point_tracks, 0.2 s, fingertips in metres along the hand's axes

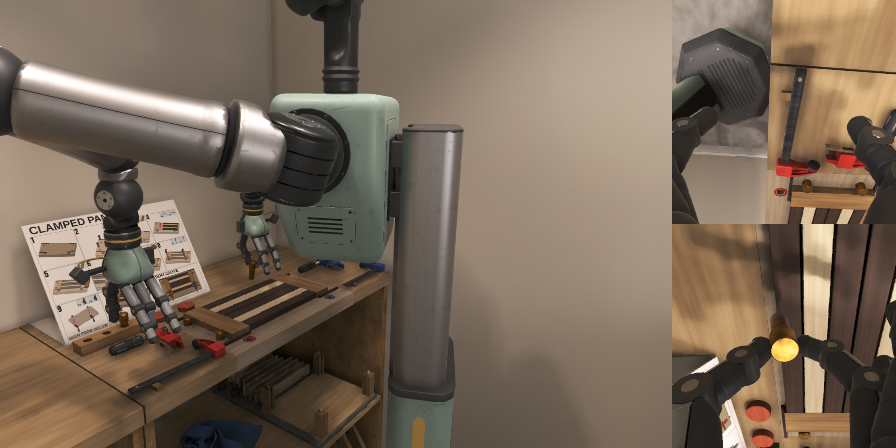R -246 110 1404, -5 96 27, 81 20 -55, 15, tips 0 -17 144, 23 79 145, 0 16 146, -23 79 145. L -372 180 867, -1 97 24, -81 -15 57, 99, tips 0 59 145, 23 -102 129, 0 -58 146, -23 -102 129. Base. Camera 1413, 1 -97 -24
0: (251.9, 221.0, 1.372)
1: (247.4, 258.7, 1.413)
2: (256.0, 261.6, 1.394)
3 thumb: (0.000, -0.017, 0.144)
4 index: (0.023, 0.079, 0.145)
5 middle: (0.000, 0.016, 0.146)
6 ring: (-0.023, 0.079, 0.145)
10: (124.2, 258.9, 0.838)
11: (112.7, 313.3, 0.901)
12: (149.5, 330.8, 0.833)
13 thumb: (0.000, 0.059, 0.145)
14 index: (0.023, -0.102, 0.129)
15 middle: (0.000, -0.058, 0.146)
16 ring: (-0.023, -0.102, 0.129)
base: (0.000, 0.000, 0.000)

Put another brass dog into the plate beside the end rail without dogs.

0: (267.4, 219.3, 1.415)
1: (264.4, 256.5, 1.453)
2: (269.4, 258.1, 1.442)
3 thumb: (0.000, 0.005, 0.134)
5 middle: (0.000, -0.017, 0.128)
10: (124.2, 258.9, 0.838)
11: (112.5, 313.3, 0.901)
12: (149.5, 330.9, 0.833)
